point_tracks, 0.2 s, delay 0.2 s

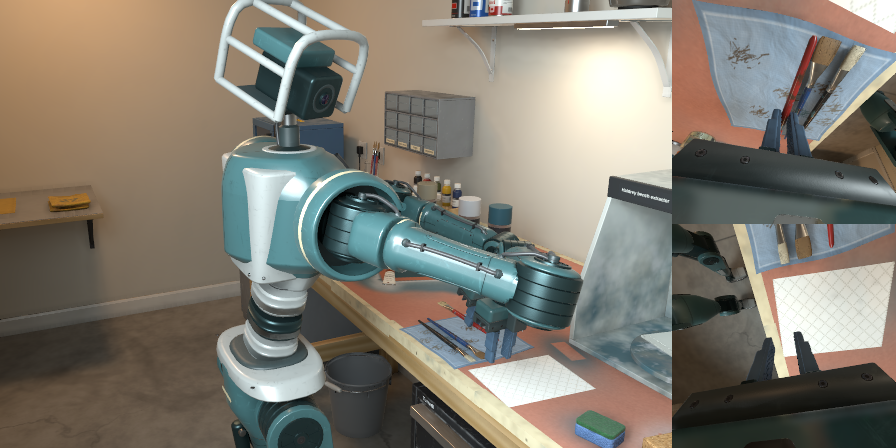R 314 250 1237, -4 91 41, 91 -14 40, 28. L 310 216 1446, -16 79 59, -91 12 -41, 10. Base. Camera 668, -1 -96 -28
0: (506.8, 298.8, 1.188)
1: (487.3, 355.0, 1.228)
2: (507.3, 349.6, 1.247)
10: (488.3, 279.5, 1.375)
11: (466.6, 319.7, 1.440)
12: (477.4, 317.3, 1.453)
base: (0.000, 0.000, 0.000)

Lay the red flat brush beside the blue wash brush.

10: (486.5, 296.0, 1.386)
11: (462.3, 335.8, 1.448)
12: (478.5, 332.1, 1.466)
